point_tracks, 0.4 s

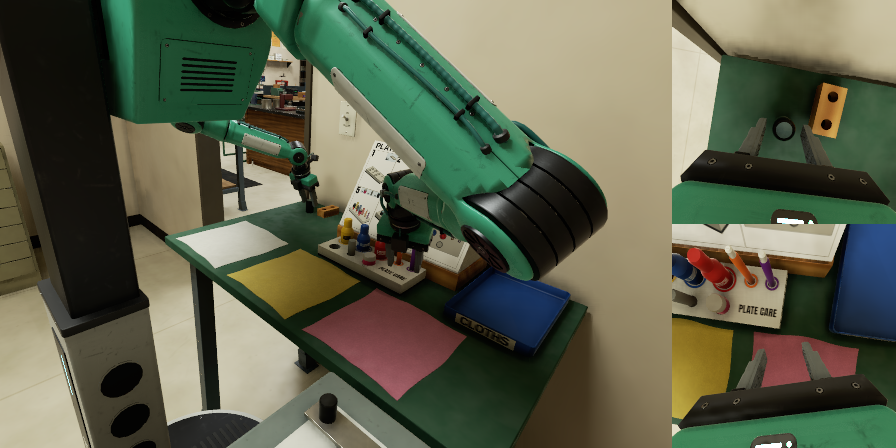R 156 90 836, 10 76 64, 90 20 -39, 52. L -103 -89 1422, 18 78 60, 72 31 -62, 51. Base. Camera 507, 6 -92 -38
0: (404.0, 222.4, 0.760)
1: (388.1, 258.6, 0.850)
2: (418.7, 266.2, 0.822)
10: (301.4, 173.6, 1.351)
11: (314.8, 202.7, 1.400)
12: (302.5, 197.8, 1.444)
base: (0.000, 0.000, 0.000)

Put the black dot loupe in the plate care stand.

0: (404.0, 222.3, 0.760)
1: (388.0, 258.5, 0.850)
2: (418.6, 266.2, 0.822)
10: (301.4, 173.7, 1.351)
11: (314.4, 202.6, 1.402)
12: (302.9, 198.0, 1.443)
